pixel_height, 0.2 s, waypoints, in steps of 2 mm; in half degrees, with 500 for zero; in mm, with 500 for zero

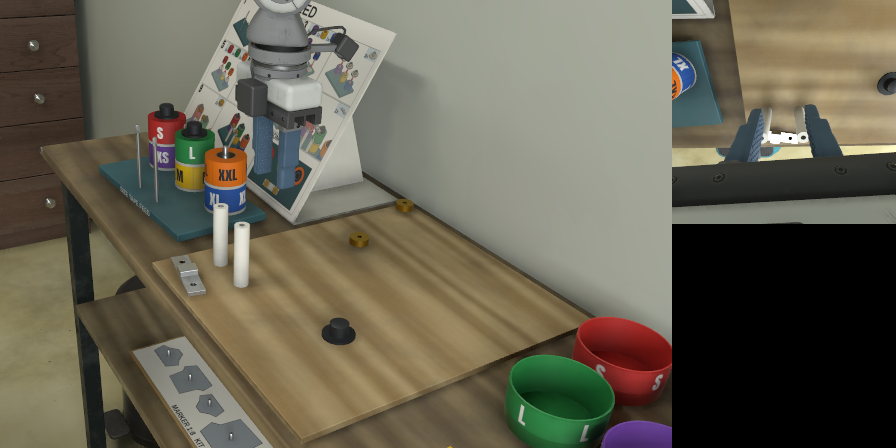R -48 360 847, -1 100 0, 61 0 -79, 39. Camera 1319, 3 45 89, 100 -7 0

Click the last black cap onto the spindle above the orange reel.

R293190477
